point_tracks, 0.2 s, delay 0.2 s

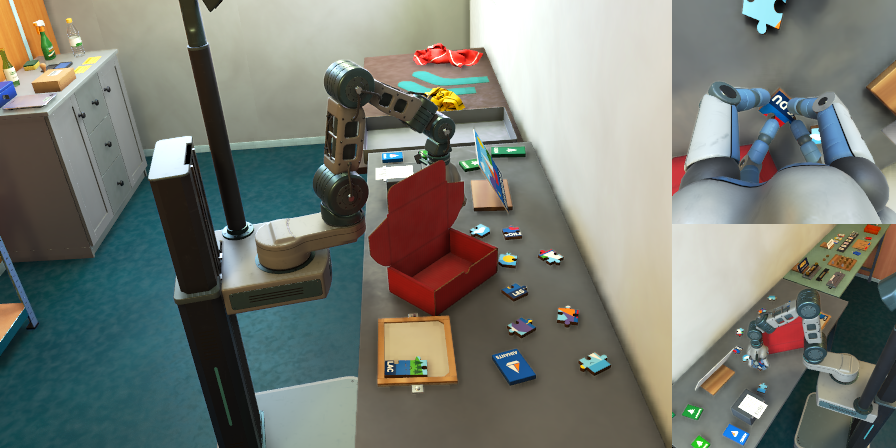R 290 -28 1858, 12 85 52, 95 5 -30, 45, tips 0 -38 157, 19 0 158, 0 27 158, -24 0 158. Base. Camera 1022, -11 -85 -52
0: (438.5, 174.4, 1.795)
1: (428.3, 212.2, 1.867)
2: (451.9, 213.3, 1.848)
3: (0.000, -0.038, 0.157)
4: (0.019, 0.000, 0.158)
5: (0.000, 0.027, 0.158)
6: (-0.024, 0.000, 0.158)
base: (0.000, 0.000, 0.000)

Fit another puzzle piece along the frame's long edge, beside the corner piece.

0: (421.1, 148.4, 1.718)
1: (413.4, 190.0, 1.784)
2: (432.5, 189.1, 1.777)
3: (0.000, -0.033, 0.156)
4: (0.011, 0.000, 0.154)
5: (0.000, 0.017, 0.154)
6: (-0.015, 0.000, 0.154)
